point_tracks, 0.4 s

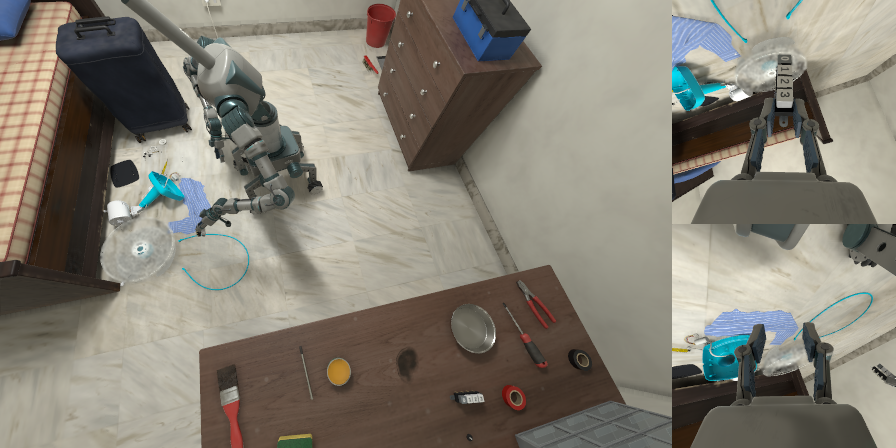R -753 -426 1592, -15 76 64, 71 53 -47, 49. L -714 14 1285, -75 45 48, 4 76 -65, 23. Base. Camera 1640, 7 -37 -92
0: (216.1, 139.5, 1.515)
1: (216.6, 155.4, 1.608)
2: (221.8, 159.7, 1.576)
10: (210.6, 215.0, 1.227)
11: (197.7, 228.8, 1.271)
12: (200.3, 222.6, 1.299)
base: (0.000, 0.000, 0.000)

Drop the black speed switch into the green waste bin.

0: (216.1, 139.5, 1.515)
1: (216.6, 155.3, 1.607)
2: (221.8, 159.6, 1.575)
10: (210.7, 215.0, 1.227)
11: (198.4, 227.3, 1.278)
12: (199.7, 224.2, 1.291)
base: (-0.004, 0.037, 0.077)
